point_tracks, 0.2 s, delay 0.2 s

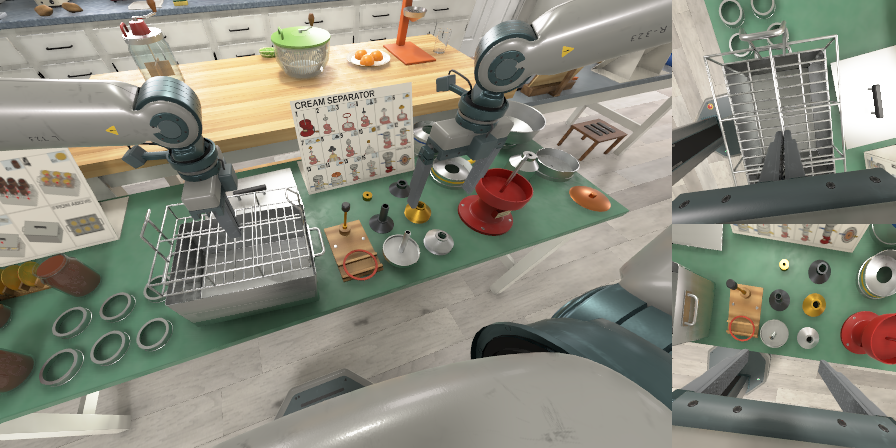R 227 -66 548, 0 61 79, 95 -25 20, 128. L -216 13 538, 0 61 79, -22 -77 60, 3. Base. Camera 653, 0 -61 -79
0: (462.7, 144.6, 0.453)
1: (410.0, 200.3, 0.533)
2: (469.5, 184.8, 0.562)
10: (211.0, 188.3, 0.443)
11: (233.1, 224.8, 0.545)
12: (232.9, 233.4, 0.531)
base: (0.000, 0.000, 0.000)

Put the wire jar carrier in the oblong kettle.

0: (462.8, 144.7, 0.453)
1: (410.0, 200.4, 0.533)
2: (469.6, 184.8, 0.562)
10: (214.1, 194.0, 0.454)
11: (235.1, 229.3, 0.555)
12: (235.0, 236.6, 0.543)
